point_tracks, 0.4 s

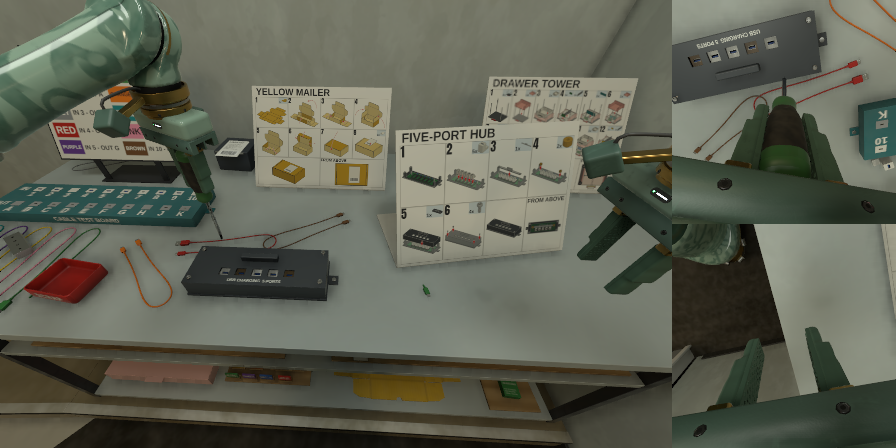R 327 53 307, 0 74 67, 6 -67 74, 39. L -240 -74 443, -1 74 68, -88 -33 34, 29. Base. Camera 476, 0 -74 -68
0: (701.2, 182.7, 0.226)
1: (624.6, 287.6, 0.285)
2: (588.6, 248.1, 0.329)
10: (167.7, 109.3, 0.362)
11: (188.1, 177.1, 0.451)
12: (207.6, 184.6, 0.435)
base: (0.000, 0.000, 0.000)

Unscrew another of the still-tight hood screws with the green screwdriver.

0: (701.5, 182.4, 0.226)
1: (624.7, 287.4, 0.285)
2: (588.7, 247.9, 0.329)
10: (140.1, 115.9, 0.370)
11: (177.0, 178.9, 0.465)
12: (171.2, 191.2, 0.437)
